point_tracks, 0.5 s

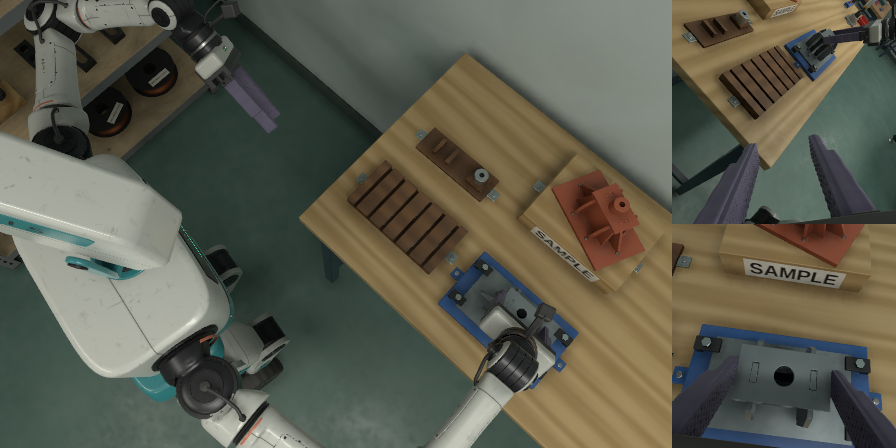R 369 180 1043, 38 -15 91, 72 67 -19, 95. L -128 -206 1023, 61 66 44, 2 54 -84, 53. Base. Camera 1155, 0 -27 -96
0: (516.8, 334.4, 0.934)
1: (497.9, 293.5, 1.054)
2: (543.5, 334.0, 1.032)
10: (226.4, 69.3, 0.971)
11: (267.9, 124.8, 0.993)
12: (271.1, 110.9, 1.054)
base: (0.000, 0.000, 0.000)

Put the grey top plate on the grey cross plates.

0: (516.6, 334.4, 0.934)
1: (495.1, 291.2, 1.056)
2: (545.9, 336.3, 1.032)
10: (226.1, 69.3, 0.971)
11: (267.7, 124.8, 0.993)
12: (270.9, 110.9, 1.054)
